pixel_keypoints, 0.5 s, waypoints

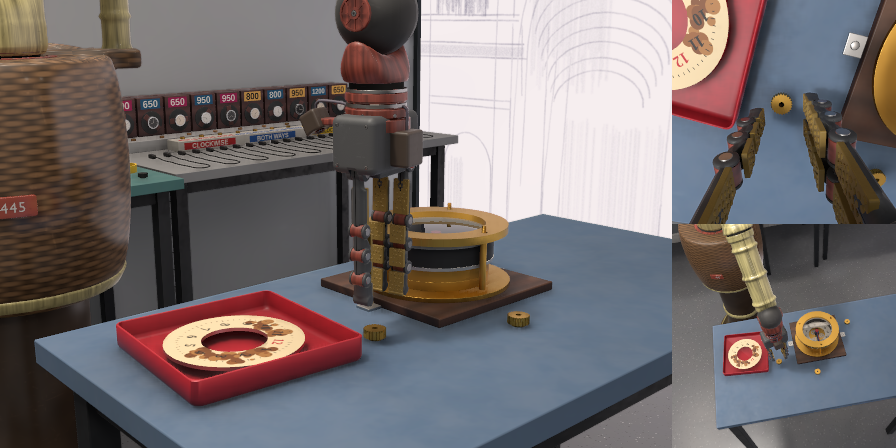R 43 60 901, 1 97 24, 57 -20 80, 37. Camera 334, -1 -97 -23

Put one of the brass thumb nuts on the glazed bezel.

R537466508523640506551617506
